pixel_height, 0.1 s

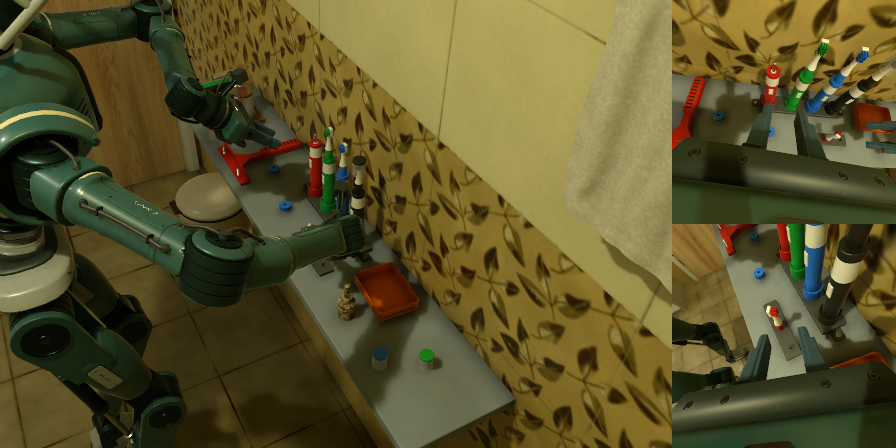R -18 896 953, -17 68 71, 97 1 23, 36. L -132 793 1140, 71 64 28, 37 0 -93, 29. Camera 1003, 0 67 74, 100 0 0

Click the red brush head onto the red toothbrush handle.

R323238087499483499500 L257125212500507500500
